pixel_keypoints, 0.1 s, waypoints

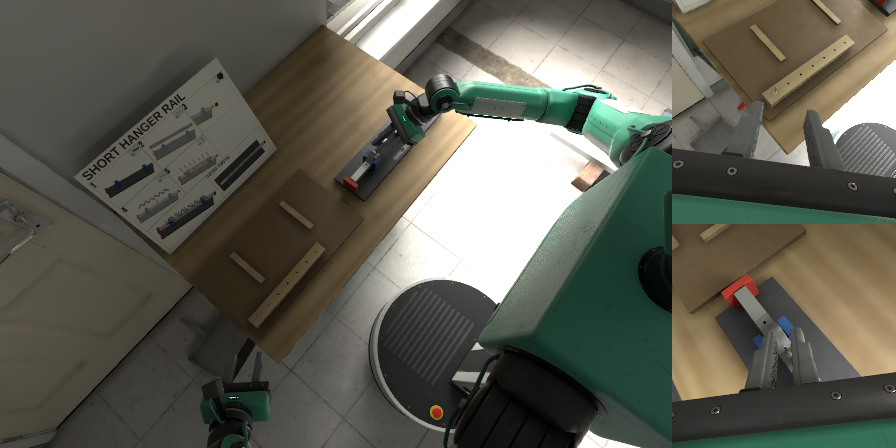R 115 -213 1055, -67 49 56, -36 -87 33, 14. L -176 267 762, -4 -45 89, 100 -4 2, 40. Base. Camera 1006, 0 -35 -94

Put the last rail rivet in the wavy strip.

R568349463537401464531382467 L398783500
